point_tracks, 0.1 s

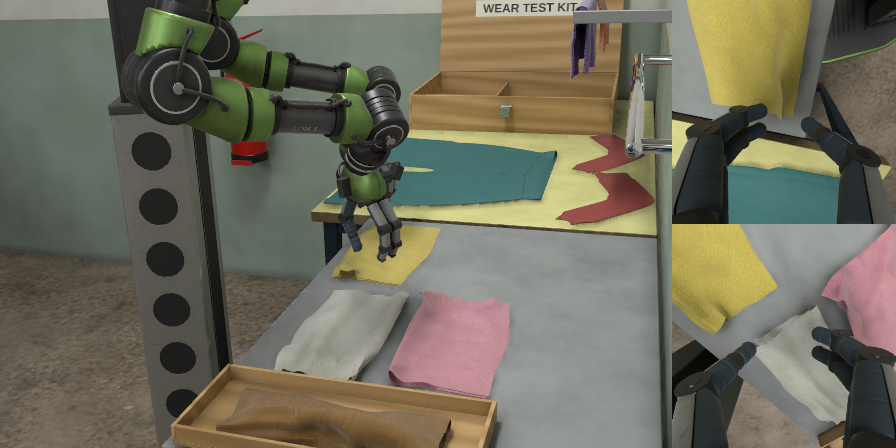R 60 39 1404, 16 94 30, 62 14 -77, 59, tips 0 -39 145, 12 37 146, -12 38 146. L 77 -53 1738, 23 93 27, -92 12 38, 36, tips 0 27 146, 12 -26 146, -12 -26 147. Base. Camera 1405, -5 -94 -34
0: (359.9, 178.2, 1.369)
1: (355.5, 242.1, 1.435)
2: (385.8, 249.8, 1.374)
3: (0.000, -0.039, 0.145)
4: (0.012, 0.037, 0.146)
5: (-0.012, 0.038, 0.146)
10: (358.7, 142.8, 1.706)
11: (359.3, 199.4, 1.749)
12: (384.2, 195.8, 1.727)
13: (0.000, 0.027, 0.146)
14: (0.012, -0.026, 0.146)
15: (-0.012, -0.026, 0.147)
base: (0.000, 0.000, 0.000)

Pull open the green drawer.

0: (377.4, 183.6, 1.329)
1: (375.3, 247.3, 1.400)
2: (398.8, 259.1, 1.330)
4: (0.012, 0.038, 0.146)
10: (356.0, 138.4, 1.702)
11: (357.5, 195.3, 1.745)
12: (382.6, 191.2, 1.723)
13: (0.000, 0.028, 0.146)
14: (0.012, -0.027, 0.147)
15: (-0.012, -0.027, 0.147)
